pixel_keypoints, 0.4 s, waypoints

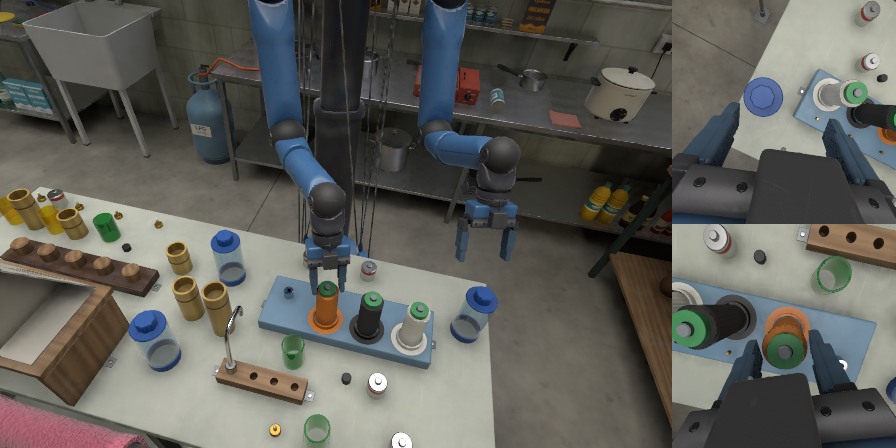R -19 147 899, -1 88 47, -99 7 -15, 54. L 330 69 860, -2 94 35, -100 1 -9, 94. Base. Camera 925, 6 -71 -70

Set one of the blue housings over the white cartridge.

R477512485493584466461587467 L659499531633572531668572526 B500500500
